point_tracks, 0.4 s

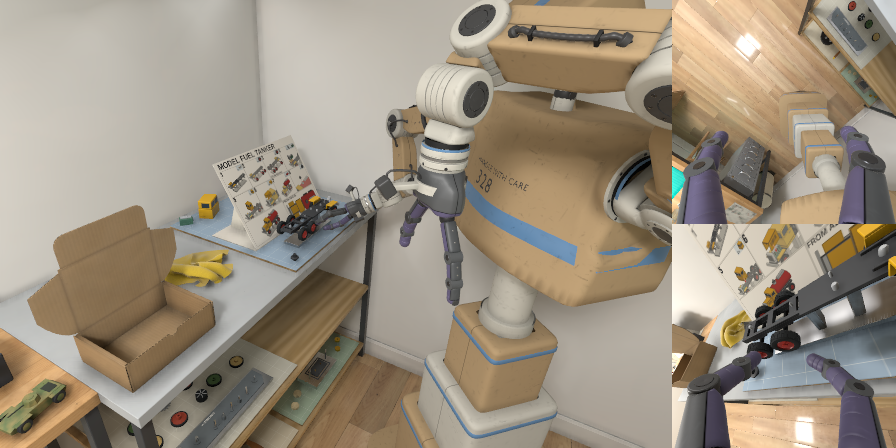R -41 1 1316, -89 40 22, 34 27 90, 52, tips 0 -35 146, 0 34 147. L 131 57 578, -3 89 46, -27 -45 85, 126, tips 0 75 146, 0 -74 147. Base. Camera 690, 3 -89 -46
0: (355.6, 208.5, 1.290)
1: (318.5, 220.3, 1.284)
2: (326.7, 226.3, 1.349)
3: (0.000, -0.035, 0.146)
4: (0.000, 0.034, 0.147)
10: (438.2, 185.2, 0.523)
11: (404.6, 238.1, 0.640)
12: (452.3, 292.8, 0.516)
13: (0.000, 0.075, 0.146)
14: (0.000, -0.074, 0.147)
base: (0.000, 0.000, 0.000)

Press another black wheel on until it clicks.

0: (350.2, 194.9, 1.305)
1: (310.2, 207.7, 1.296)
2: (333.8, 223.6, 1.388)
3: (0.000, -0.063, 0.146)
4: (0.000, 0.063, 0.147)
10: (438.6, 185.0, 0.522)
11: (404.9, 238.0, 0.640)
12: (452.6, 292.7, 0.516)
